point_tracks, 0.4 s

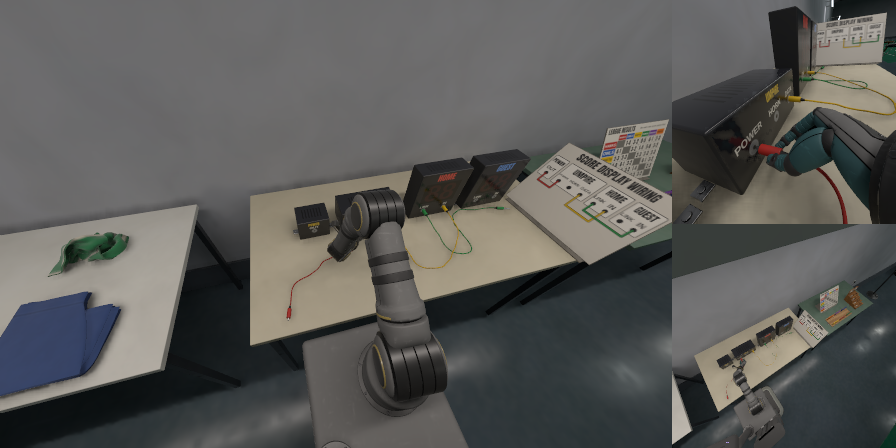R 78 24 919, -18 -15 97, 97 -18 15, 4, tips 14 26 104, 13 48 105, 5 37 52. Base. Head -14 49. Camera 758, 0 -66 -76
0: (362.8, 234.7, 0.802)
1: (351.2, 229.4, 0.917)
2: (356.8, 228.4, 0.921)
3: (0.014, 0.026, 0.104)
4: (0.013, 0.048, 0.105)
5: (0.005, 0.037, 0.052)
base: (0.000, 0.000, 0.000)
head: (-0.244, 0.857)

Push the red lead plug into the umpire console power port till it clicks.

0: (362.4, 233.2, 0.808)
1: (351.4, 228.1, 0.923)
2: (356.0, 227.2, 0.926)
3: (0.013, 0.034, 0.102)
4: (0.014, 0.040, 0.103)
5: (0.005, 0.038, 0.053)
head: (-0.242, 0.856)
